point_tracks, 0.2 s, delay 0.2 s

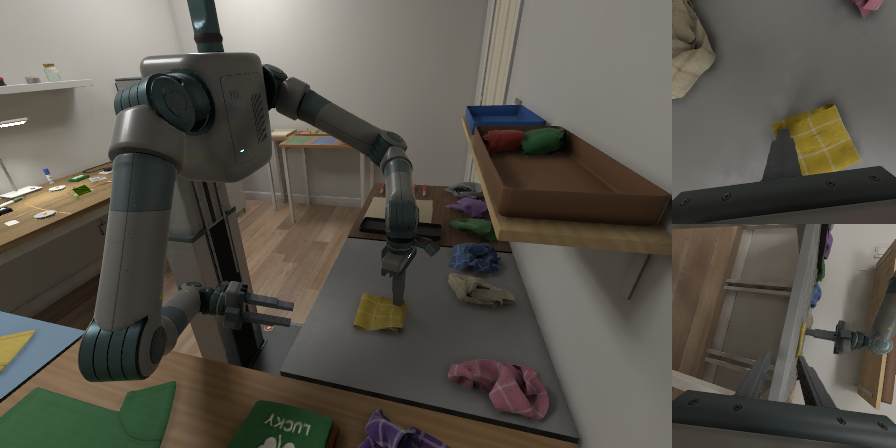R -132 247 873, 98 19 8, 21 -87 -45, 47. L 171 210 879, 6 89 45, -52 41 -75, 0. Camera 1377, -5 -89 -46
0: (242.7, 306.0, 0.863)
1: (285.1, 322.4, 0.888)
2: (288.5, 304.2, 0.858)
10: (398.6, 263.0, 0.824)
11: (395.7, 301.5, 0.871)
12: (398.4, 297.2, 0.886)

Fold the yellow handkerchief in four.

0: (242.7, 306.0, 0.863)
1: (285.0, 322.4, 0.888)
2: (288.5, 304.2, 0.858)
10: (398.5, 264.2, 0.827)
11: (395.6, 302.6, 0.874)
12: (398.3, 298.2, 0.889)
